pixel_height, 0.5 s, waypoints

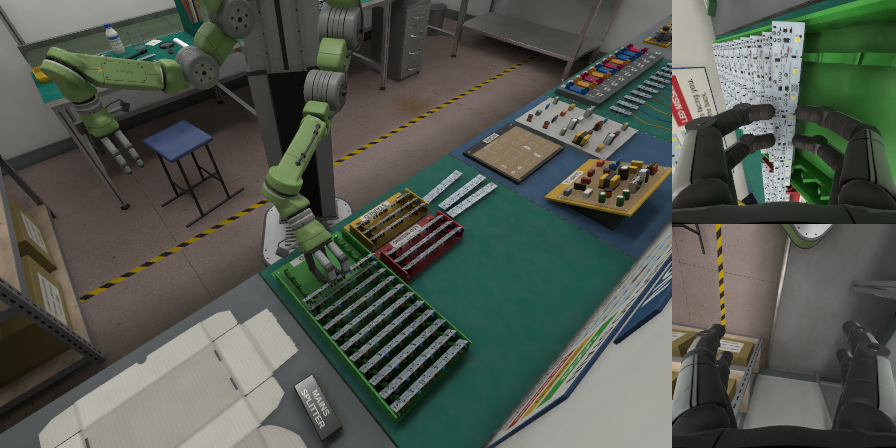R -641 583 809, 0 100 0, 78 0 -62, 126, tips 18 -74 147, 18 74 147, -18 74 147, -18 -74 147. L -28 688 446, 46 67 -58, -41 75 52, 19, tips 18 18 130, 18 -17 130, -18 -17 130, -18 17 130. Base. Camera 736, -3 74 67, 100 4 0

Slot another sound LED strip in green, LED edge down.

R119156152500500500500 L334279036503499502485t500498499i500504498m500503499r500497499 B500500500
